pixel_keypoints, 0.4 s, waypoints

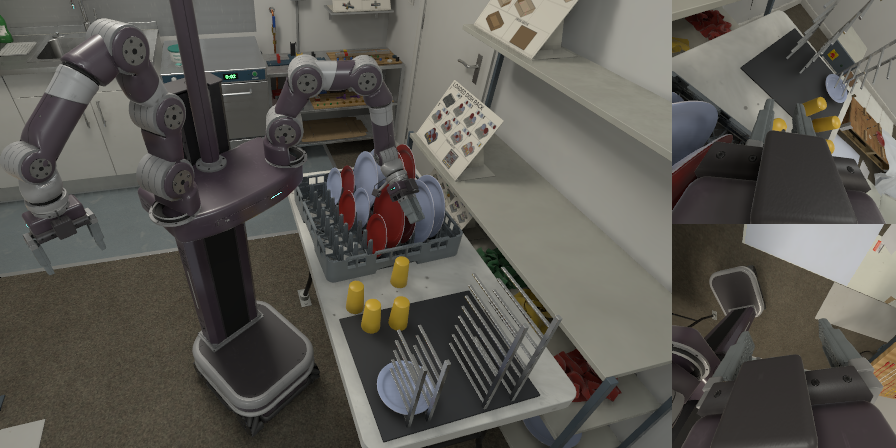R -546 64 898, -3 77 64, -70 45 -56, 94. L 250 -19 1335, 41 90 -15, -66 18 -73, 29. Base. Camera 1083, 3 -76 -65

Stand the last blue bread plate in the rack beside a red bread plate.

R217477500 L557497442573553430578550445 B500500500
